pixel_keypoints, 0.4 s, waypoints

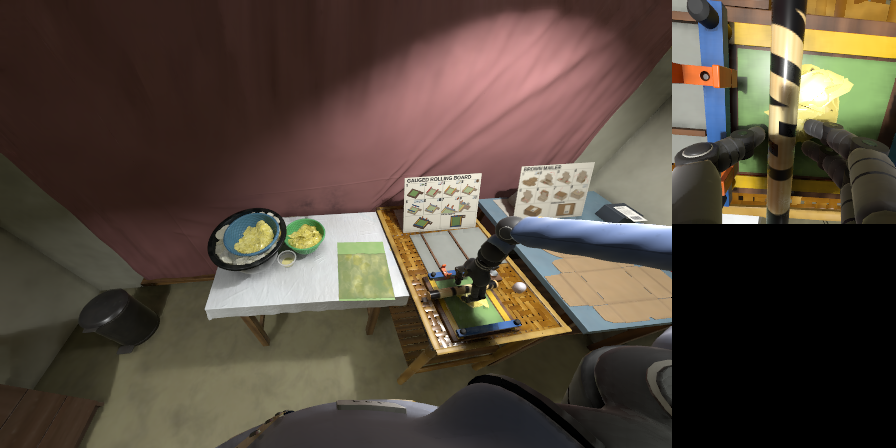R 541 276 952, 1 70 71, 17 70 -69, 49, tips 0 -36 177, 15 35 178, -15 35 178. Base. Camera 935, -1 -70 -72

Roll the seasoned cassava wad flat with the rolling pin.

R638572503622587498629604507t500505500i500495500m500494500 B500500500
